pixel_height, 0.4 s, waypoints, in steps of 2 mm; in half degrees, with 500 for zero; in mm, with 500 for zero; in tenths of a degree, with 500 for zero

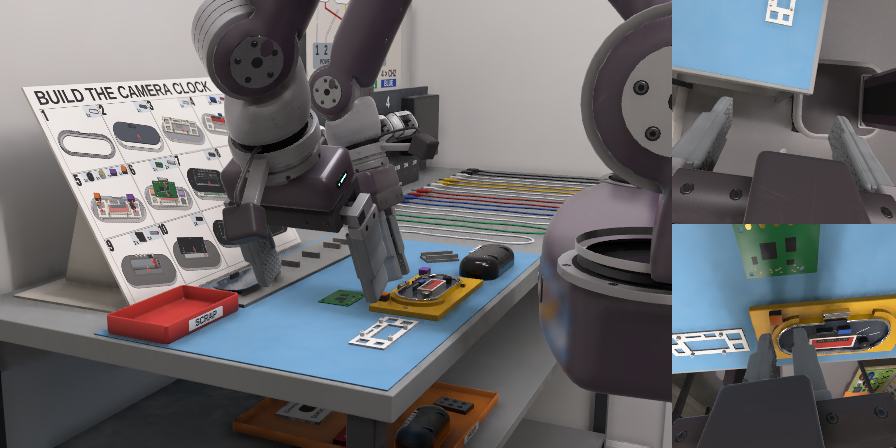R 68 261 997, 28 95 -14, 37 3 93, 19. L -15 189 708, 22 87 45, 89 1 -45, 94. Base. Camera 1089, 0 20 98, 100 0 0

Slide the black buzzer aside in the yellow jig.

R414262414492433520499 L318273450 B500501500
